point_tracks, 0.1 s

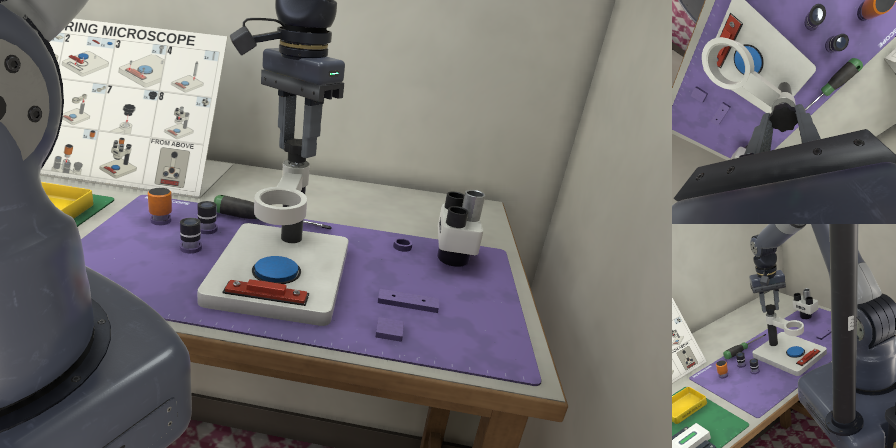R -53 -111 745, -9 90 43, -73 -35 58, 34. Base. Camera 1177, 9 -90 -43
0: (302.2, 53.8, 0.694)
1: (310.5, 148.2, 0.730)
2: (283.6, 138.0, 0.761)
base: (0.000, 0.000, 0.000)

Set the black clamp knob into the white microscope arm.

0: (302.6, 54.4, 0.693)
1: (301.1, 148.5, 0.727)
2: (293.5, 138.5, 0.764)
